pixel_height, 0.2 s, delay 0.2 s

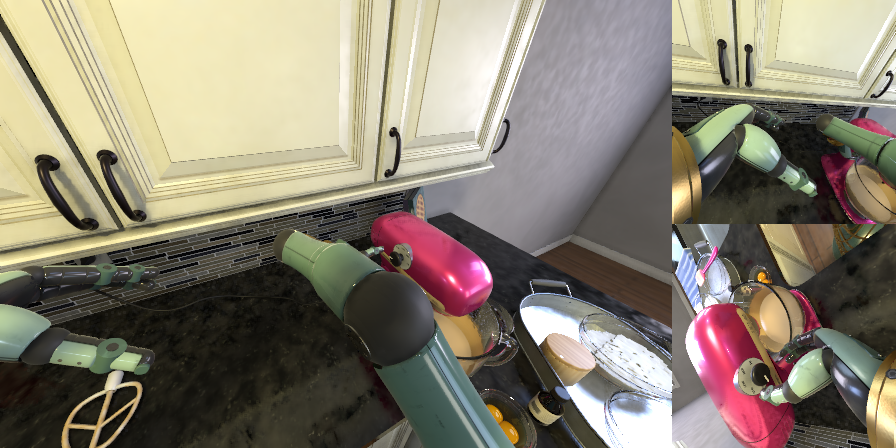R 93 314 353, 83 3 56, 14 96 -26, 50, tips 13 8 105, 18 70 106, 3 71 105. L -160 157 120, 69 58 44, 56 -5 -82, 81, tips 13 10 103, 18 -89 104, 3 -89 105. Camera 631, 0 52 85, 100 0 0

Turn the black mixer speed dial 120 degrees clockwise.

R381262318500500500501t500500500i500500500m500500500 L139310474
